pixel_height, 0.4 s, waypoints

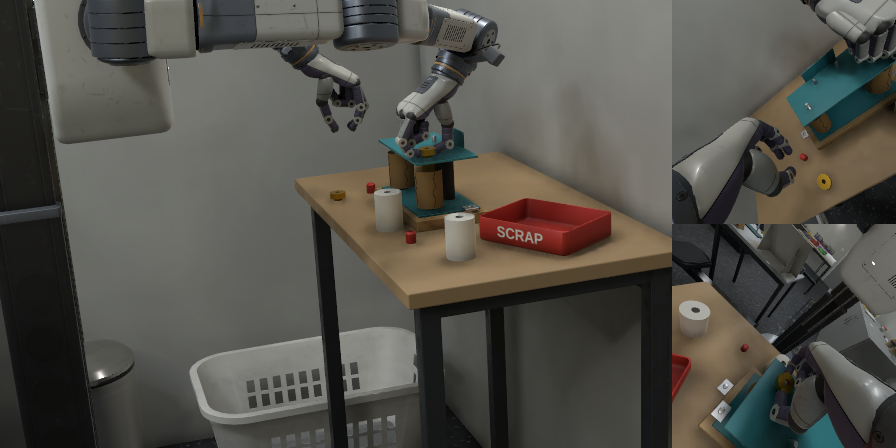R 120 427 1827, 0 100 0, -91 0 -42, 12, tips 18 28 106, 18 65 108, 6 44 65, -10 41 57, -21 40 52. L -18 400 2032, 1 100 0, -97 0 -23, 17, tips 15 -31 123, 23 -63 124, 6 -64 124, -10 -40 65, -21 -39 59. Base. Camera 540, -2 28 96, 100 8 0

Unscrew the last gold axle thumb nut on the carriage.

R426157113500396500488t501507498i501491496m500501498r500501499l500501499 L343107170500501500504t499503501i500497501m500499501r500500501l500500501 B500500500
